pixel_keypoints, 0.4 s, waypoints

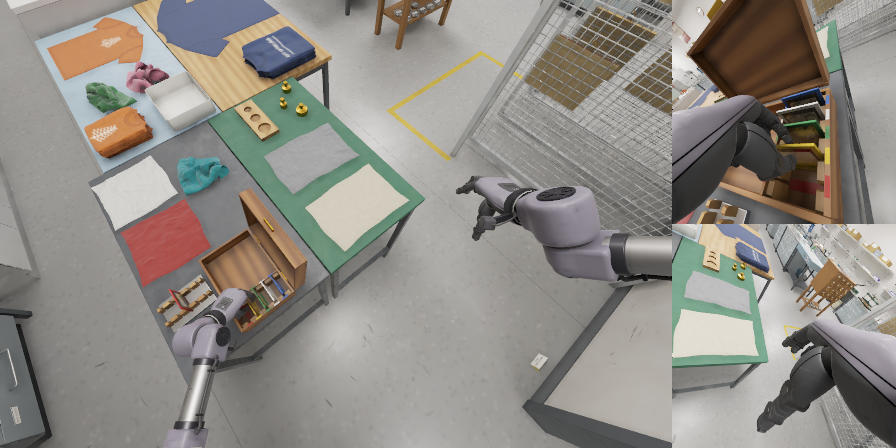R 310 -28 599, 0 41 91, -3 -91 41, 96, tips 15 -12 123, 26 105 124, 5 106 125, -16 106 122, -40 102 103. L -290 265 856, 8 34 94, -32 90 -30, 7, tips 16 -31 124, 22 -62 126, 5 -44 72, -11 -41 64, -27 -38 57. Base. Camera 1772, 0 -41 -91

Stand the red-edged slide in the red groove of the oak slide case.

L395615498410622500413614496t499500501i500500500m500501501r500501502l500500501 B500500500
